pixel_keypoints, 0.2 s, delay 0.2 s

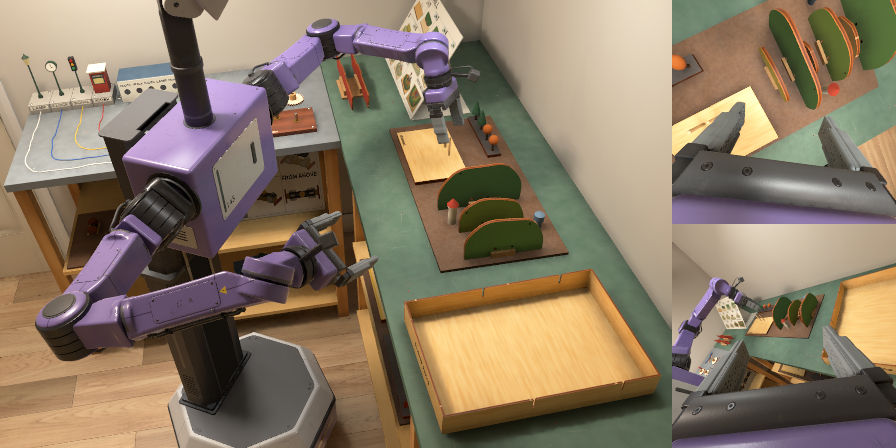R 26 30 1205, 65 -28 71, 61 74 -27, 94. L 293 -241 1743, 29 84 45, -49 54 -69, 94. Base. Camera 2053, -6 -74 -67

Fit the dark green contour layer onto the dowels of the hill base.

R468556500 L610333471633404482629362483 B500500500
